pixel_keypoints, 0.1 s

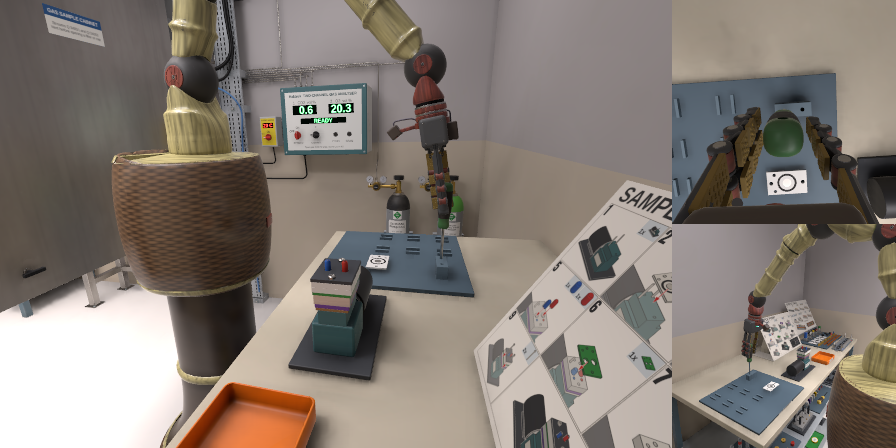R 232 -49 726, 20 95 22, -26 27 -93, 47. Camera 336, -3 -96 -28

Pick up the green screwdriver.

R608383491606463498608472498
